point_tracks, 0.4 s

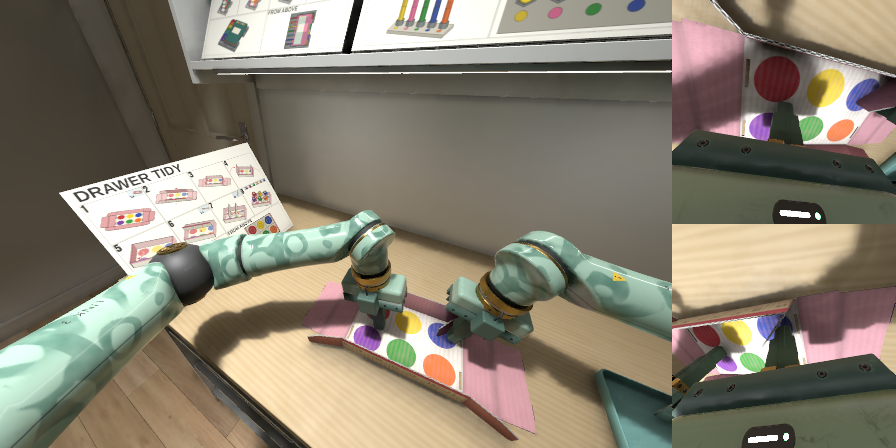R 229 213 432, -20 76 62, 88 42 -23, 0. L 90 202 463, 20 86 47, 88 5 -47, 0. Base. Camera 1238, 0 -83 -55
0: (494.0, 299.7, 0.357)
1: (448.9, 330.9, 0.434)
2: (459.3, 336.4, 0.429)
10: (371.6, 277.7, 0.406)
11: (383.2, 322.3, 0.458)
12: (373.8, 319.8, 0.467)
base: (0.000, 0.000, 0.000)

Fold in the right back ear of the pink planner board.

0: (497.7, 298.0, 0.351)
1: (455.1, 332.0, 0.427)
2: (466.3, 337.4, 0.422)
10: (371.4, 280.3, 0.411)
11: (382.9, 324.2, 0.462)
12: (373.5, 321.7, 0.472)
